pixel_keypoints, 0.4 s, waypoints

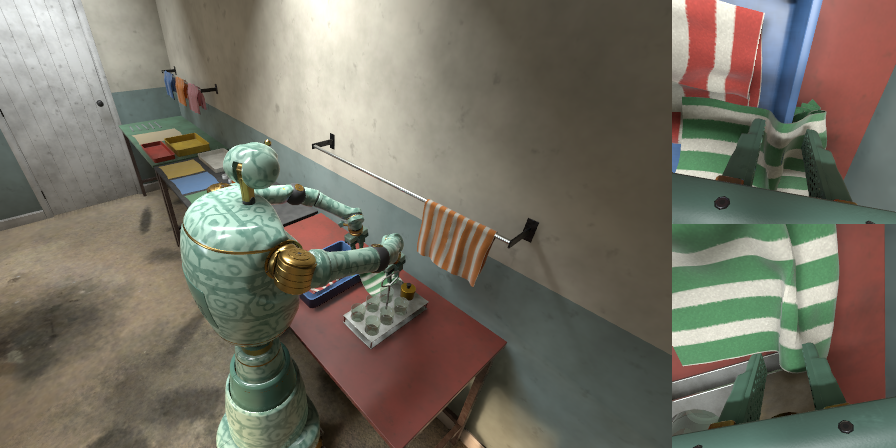R 254 240 1510, 11 77 63, 77 -47 44, 34. L 107 128 1656, 11 76 64, 77 -47 43, 35. Base. Camera 1084, 2 -84 -55

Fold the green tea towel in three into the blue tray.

R555552503551586503560576503 L519511502 B500500500
